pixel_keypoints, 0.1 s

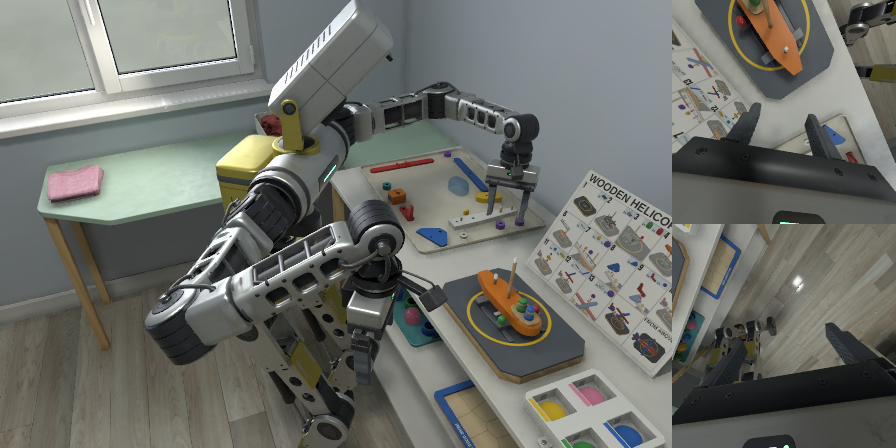R 59 179 758, 4 82 57, -34 55 -77, 110. L 411 -29 1241, -1 89 46, -88 -22 41, 62. Base. Camera 917, -4 -82 -57

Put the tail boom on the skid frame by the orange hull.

R538586499 L670405544644465544676478538 B500500500
